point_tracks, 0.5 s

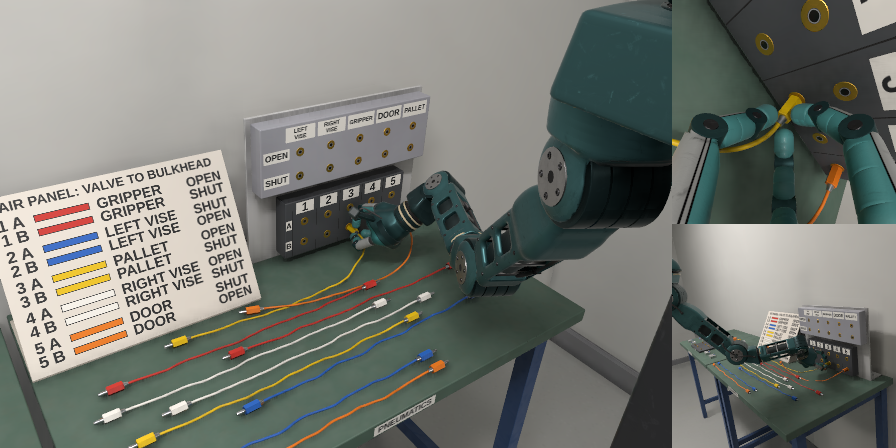R 53 16 1342, -50 12 85, 56 -70 43, 15, tips 0 -15 153, 14 8 153, -14 8 152. Base. Camera 739, 5 -86 -50
0: (390.4, 223.8, 1.239)
1: (354.4, 236.1, 1.334)
2: (363.0, 224.8, 1.349)
3: (0.000, -0.015, 0.153)
4: (0.014, 0.008, 0.153)
5: (-0.014, 0.008, 0.152)
base: (0.000, 0.000, 0.000)

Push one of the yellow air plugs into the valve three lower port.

0: (387.4, 222.0, 1.244)
1: (353.0, 232.8, 1.341)
2: (359.3, 224.7, 1.352)
3: (0.000, -0.011, 0.153)
4: (0.010, 0.006, 0.153)
5: (-0.010, 0.006, 0.153)
